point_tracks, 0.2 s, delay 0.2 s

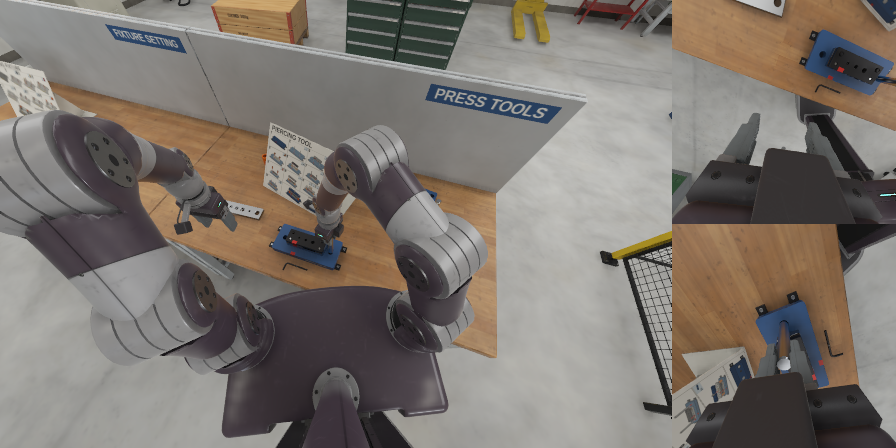R -21 52 791, 1 50 87, -50 75 -43, 19. L -330 -1 638, -1 50 87, 99 15 -8, 66. Base. Camera 866, 0 -50 -86
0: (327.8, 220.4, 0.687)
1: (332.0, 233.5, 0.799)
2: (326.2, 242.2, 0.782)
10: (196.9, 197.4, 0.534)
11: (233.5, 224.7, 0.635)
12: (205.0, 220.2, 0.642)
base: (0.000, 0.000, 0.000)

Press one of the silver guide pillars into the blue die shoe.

0: (326.7, 220.1, 0.687)
1: (329.5, 235.2, 0.796)
2: (326.5, 239.6, 0.787)
10: (197.1, 197.4, 0.534)
11: (233.7, 224.7, 0.635)
12: (205.2, 220.3, 0.641)
